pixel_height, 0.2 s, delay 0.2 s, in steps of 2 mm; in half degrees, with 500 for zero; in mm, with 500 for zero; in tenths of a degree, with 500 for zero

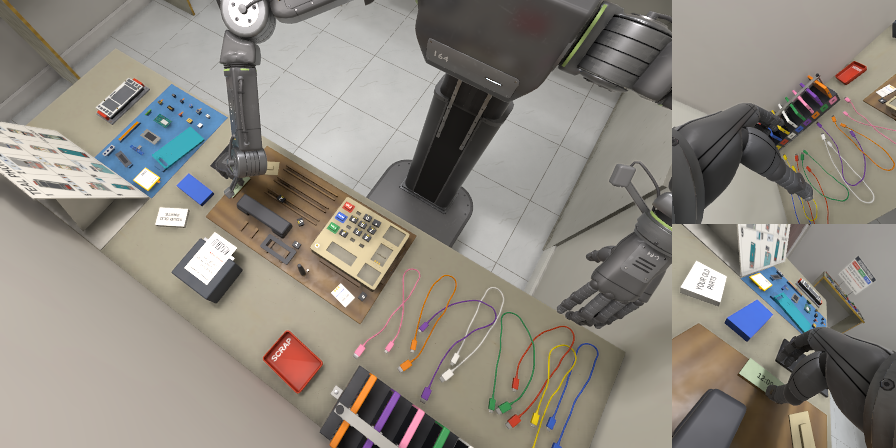R -310 862 470, -3 100 2, -80 -4 60, 35, tips 13 16 104, 20 62 105, 5 64 105, -8 34 56, -18 32 50. L 346 531 106, 0 100 0, 58 0 81, 81, tips 13 10 103, 18 -89 104, 3 -90 105, -11 -90 102, -24 -88 86. Base. Camera 1738, -3 93 36, 100 3 0

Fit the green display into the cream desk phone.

R235180431500499499501t500499500i500501500m500500500r500500500l500500500 L579282604 B500500500
